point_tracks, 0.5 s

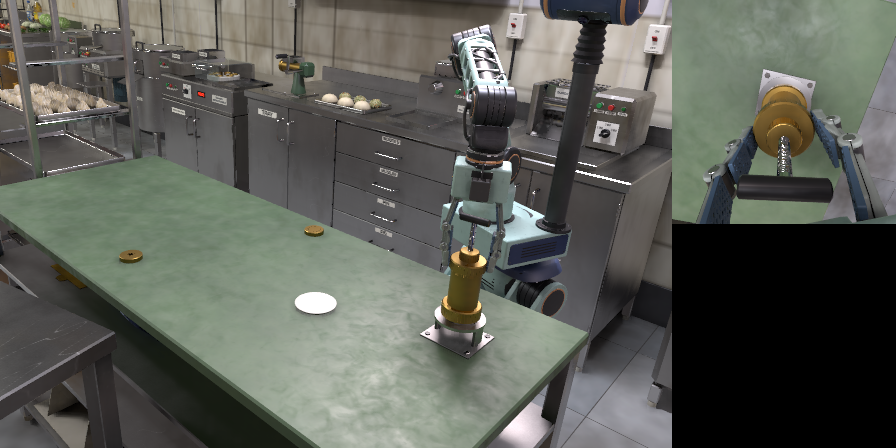R 246 61 1085, -5 92 40, 97 15 -21, 67. Base. Camera 644, 4 -92 -39
0: (477.5, 195.3, 1.037)
1: (444.3, 252.3, 1.094)
2: (492.1, 259.8, 1.076)
base: (0.000, 0.000, 0.000)

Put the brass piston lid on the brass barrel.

0: (477.1, 196.8, 1.039)
1: (448.0, 252.6, 1.101)
2: (488.1, 262.3, 1.072)
